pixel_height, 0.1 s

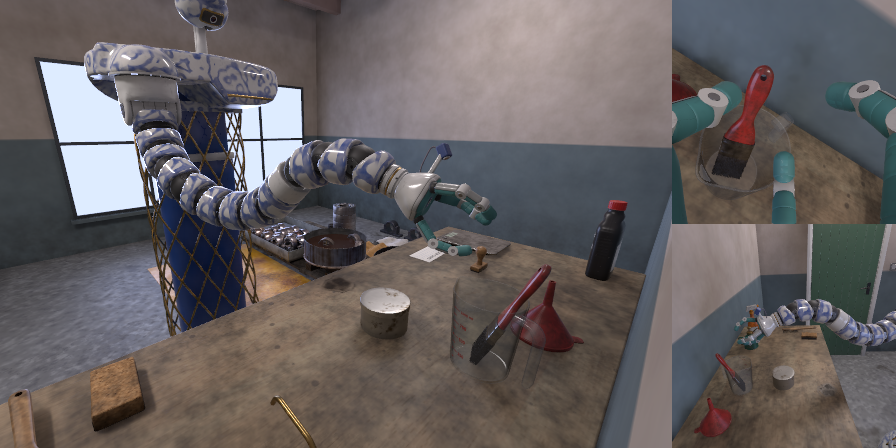R 235 154 494, 78 37 -50, -57 9 -82, 67, tips 0 -42 147, 36 21 147, -36 21 147. Camera 419, 0 29 96, 100 -1 0

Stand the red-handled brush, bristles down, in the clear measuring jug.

done
